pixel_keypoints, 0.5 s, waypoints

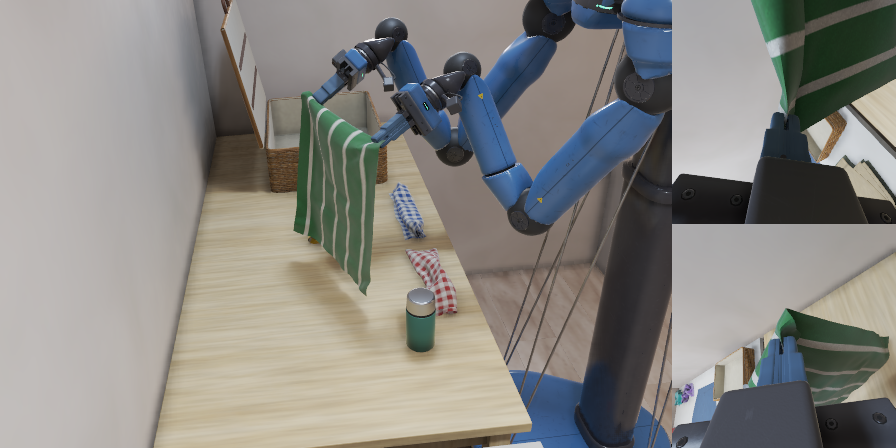R -36 -284 1408, -73 67 -11, -3 13 99, 2. L 87 -166 1231, -75 64 -14, 57 75 34, 2. Base. Camera 926, -6 -85 -52

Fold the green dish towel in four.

R522260500483309503483312498 L587318500545378499541369501 B500500500
